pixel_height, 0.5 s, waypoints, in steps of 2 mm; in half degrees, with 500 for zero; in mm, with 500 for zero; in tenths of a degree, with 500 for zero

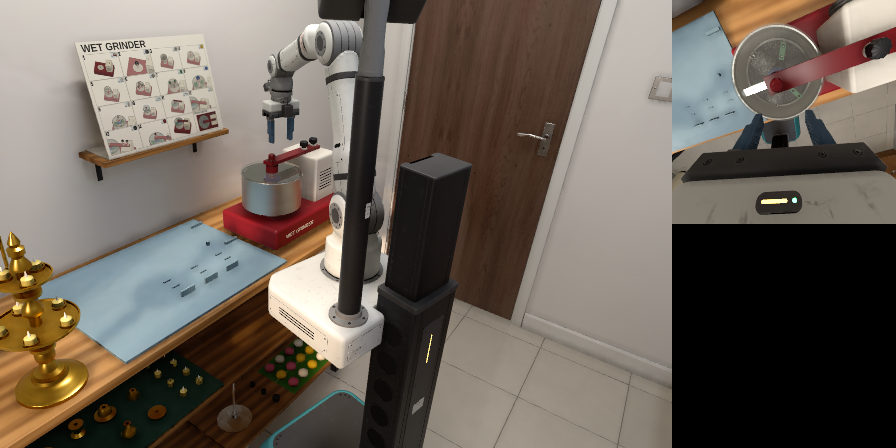R -149 482 1522, 0 100 0, 76 0 65, 60. Base. Camera 1611, 3 46 89, 100 -6 0

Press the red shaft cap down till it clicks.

R298129586500500500501 B500500500
